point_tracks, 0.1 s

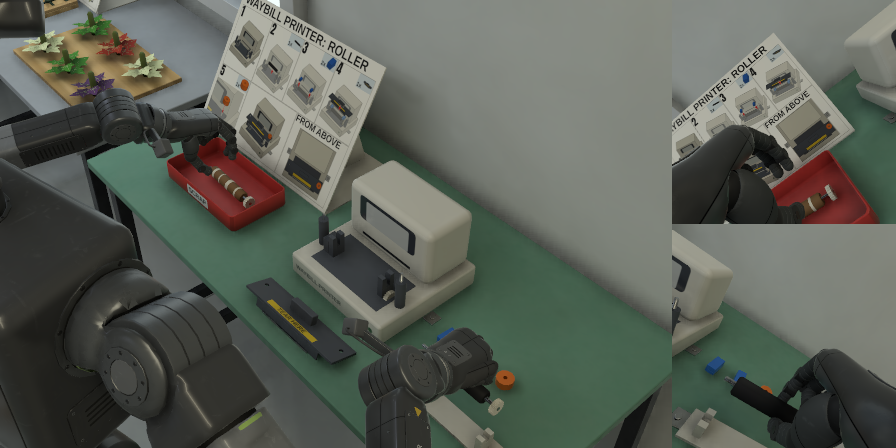R 172 211 1176, 18 52 84, 73 -64 24, 7, tips 15 31 124, 15 62 125, 6 45 63, -10 43 56, -22 41 51. L -215 -116 1522, 27 59 76, -76 62 -21, 35, tips 15 -22 125, 23 -71 125, 6 -71 125, -10 -40 66, -22 -39 60. Base. Camera 1052, -1 -75 -66
0: (452.5, 338.8, 1.075)
1: (450.9, 379.9, 1.172)
2: (464.3, 366.6, 1.179)
3: (0.015, 0.031, 0.124)
4: (0.015, 0.062, 0.125)
5: (0.006, 0.045, 0.063)
6: (-0.010, 0.043, 0.056)
7: (-0.022, 0.041, 0.051)
10: (190.5, 113.5, 1.431)
11: (205.1, 168.3, 1.516)
12: (228.7, 150.2, 1.528)
13: (0.015, -0.022, 0.125)
14: (0.023, -0.071, 0.125)
15: (0.006, -0.071, 0.125)
16: (-0.010, -0.040, 0.066)
17: (-0.022, -0.039, 0.060)
base: (0.000, 0.000, 0.000)

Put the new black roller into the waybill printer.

0: (441.7, 301.2, 1.071)
1: (442.8, 343.9, 1.169)
2: (452.7, 334.2, 1.174)
3: (0.017, 0.050, 0.117)
4: (0.018, 0.042, 0.117)
5: (0.006, 0.044, 0.063)
7: (-0.021, 0.041, 0.052)
10: (179.8, 129.0, 1.386)
11: (196.7, 185.4, 1.469)
12: (221.7, 167.4, 1.479)
14: (0.023, -0.072, 0.125)
16: (-0.010, -0.041, 0.065)
17: (-0.021, -0.039, 0.060)
